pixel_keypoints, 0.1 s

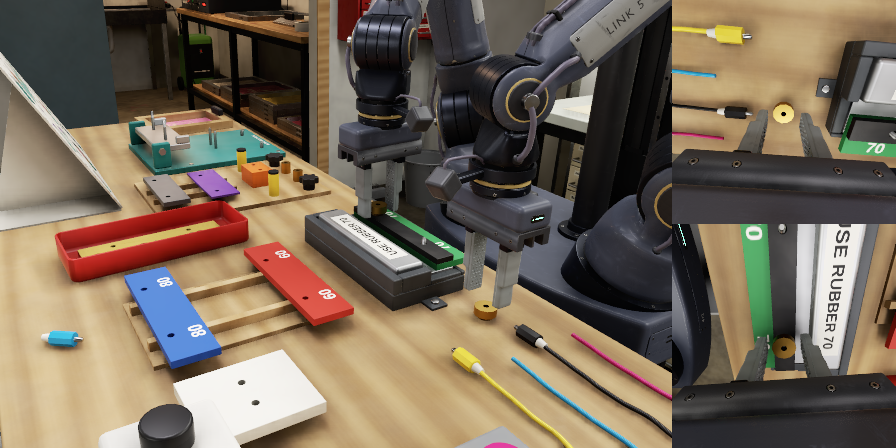R 60 -27 874, -1 92 40, -83 21 -51, 38. L 174 73 702, -1 92 40, -50 -35 79, 37. Base. Camera 1243, 1 -92 -40

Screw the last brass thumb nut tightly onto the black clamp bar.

R544347500549460510534480489 L661467509633594508666627509 B500500500
